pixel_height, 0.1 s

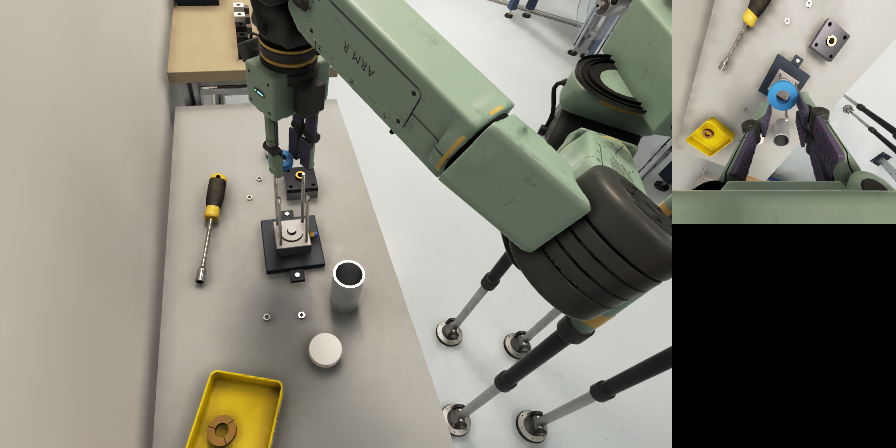R -34 383 420, -1 100 0, 72 0 69, 32. Base. Camera 584, 6 78 62, 100 -8 0

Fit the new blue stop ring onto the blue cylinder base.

R300172192500500499494 B500500500
